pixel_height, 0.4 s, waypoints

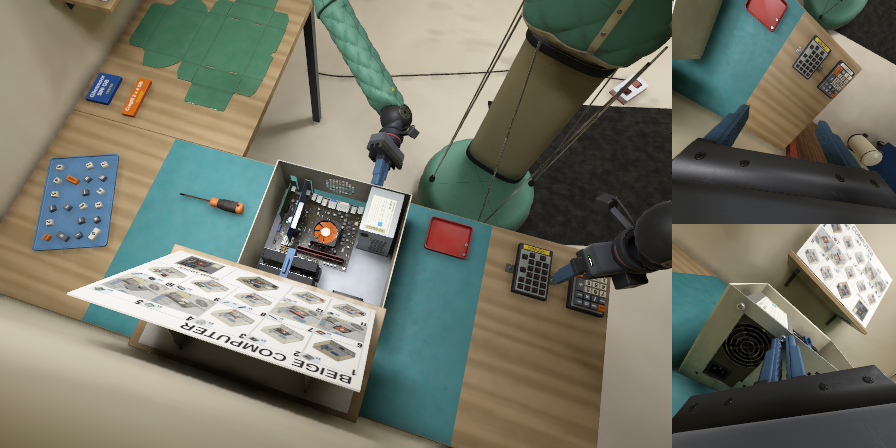R 97 984 494, -28 0 -96, -57 -81 17, 7. L 441 736 188, 0 100 0, 99 0 11, 93. Base. Camera 1138, -1 93 36, 100 1 0

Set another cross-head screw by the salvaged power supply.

R378181153501500500515 L588273402 B500500500
